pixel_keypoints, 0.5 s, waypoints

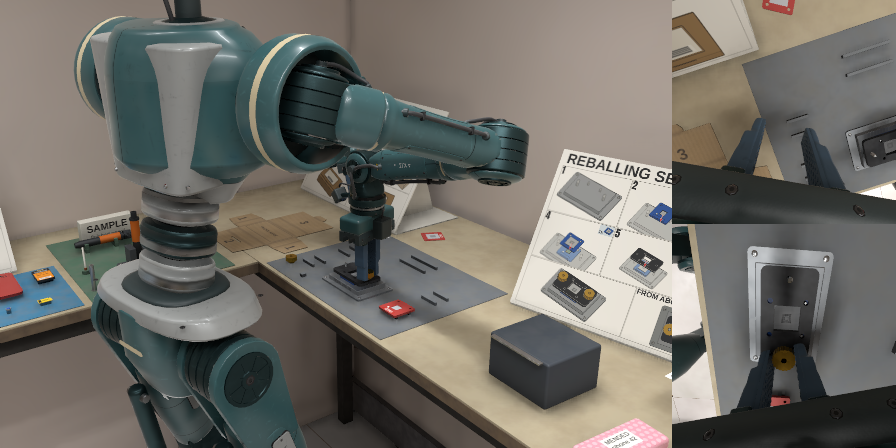R 60 89 1439, 2 94 34, 63 -28 72, 23. L 40 -59 1629, 20 91 35, 5 35 -94, 40. Base. Camera 638, -2 -93 -35

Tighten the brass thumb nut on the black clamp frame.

R530482499521569513540571486 L506379500
